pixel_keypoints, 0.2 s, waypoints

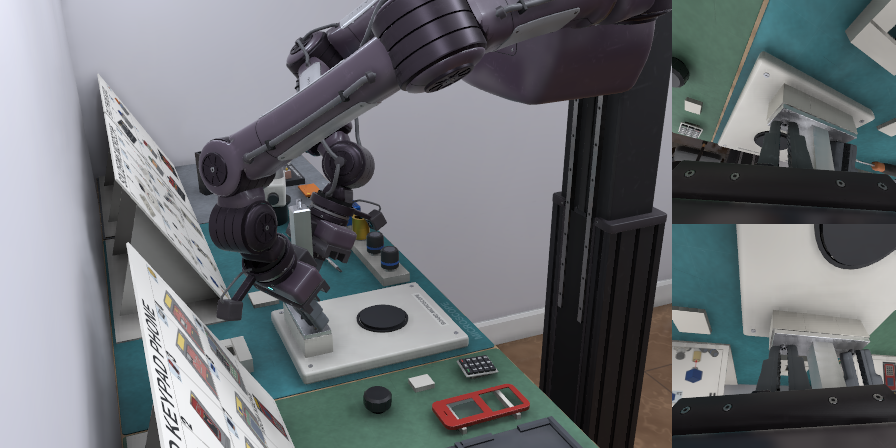R -59 104 1101, -37 92 10, 55 31 -78, 8. L -29 134 1027, 41 63 66, -70 -25 67, 8. Base. Camera 595, -4 -92 -39

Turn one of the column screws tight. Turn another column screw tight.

R493495494458596498463603503 L436560508474635499481643502 B500500500
